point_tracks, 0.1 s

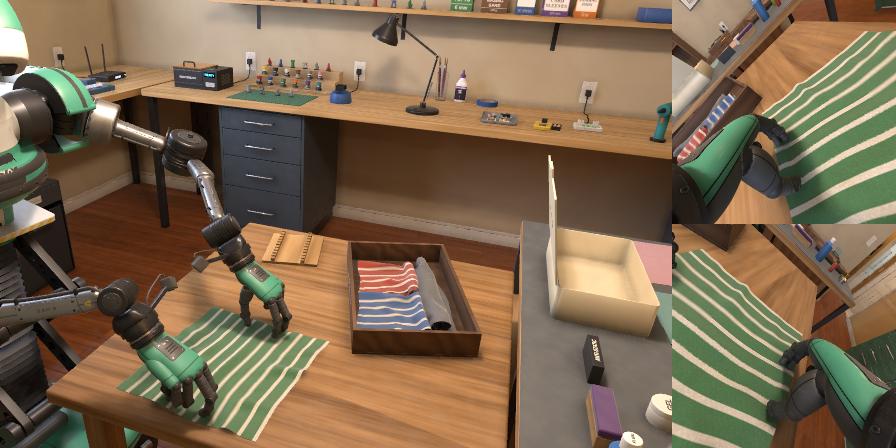R -259 309 906, -4 91 42, 93 18 -31, 57, tips 15 10 125, 24 82 125, 6 82 125, -10 41 66, -22 39 60. L -158 219 1112, -4 91 41, -91 -20 36, 56, tips 15 -11 124, 23 -82 126, 6 -82 125, -10 -40 66, -21 -39 60. Base. Camera 1425, 4 -91 -42
0: (181.3, 344.1, 0.856)
1: (168.9, 393.4, 0.918)
2: (205.9, 406.1, 0.894)
3: (0.015, 0.010, 0.125)
4: (0.024, 0.082, 0.125)
5: (0.006, 0.082, 0.125)
6: (-0.010, 0.041, 0.066)
7: (-0.022, 0.039, 0.060)
10: (260.6, 276.1, 1.063)
11: (246.4, 320.0, 1.126)
12: (276.9, 329.7, 1.098)
13: (0.015, -0.011, 0.124)
14: (0.023, -0.082, 0.126)
15: (0.006, -0.082, 0.125)
16: (-0.010, -0.040, 0.066)
17: (-0.021, -0.039, 0.060)
base: (0.000, 0.000, 0.000)

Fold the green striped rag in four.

0: (181.5, 346.1, 0.856)
1: (170.0, 395.5, 0.918)
2: (204.5, 407.5, 0.896)
3: (0.015, 0.016, 0.125)
4: (0.024, 0.079, 0.125)
5: (0.006, 0.080, 0.125)
6: (-0.010, 0.041, 0.065)
7: (-0.021, 0.039, 0.059)
10: (260.9, 277.3, 1.065)
11: (246.1, 320.8, 1.128)
12: (277.6, 330.9, 1.100)
13: (0.015, -0.009, 0.124)
15: (0.006, -0.085, 0.126)
16: (-0.010, -0.040, 0.065)
